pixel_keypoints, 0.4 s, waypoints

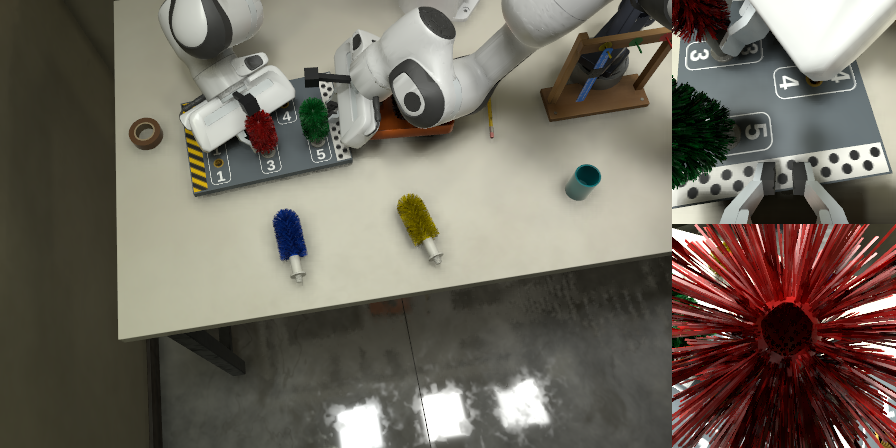R -136 -153 1105, 52 82 22, -81 56 -18, 17. L -5 -215 1131, -57 34 74, -7 -93 37, 14. Camera 1013, -6 -37 -93

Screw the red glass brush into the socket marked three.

R398283501440365499414383499 L536283505497319506498347504
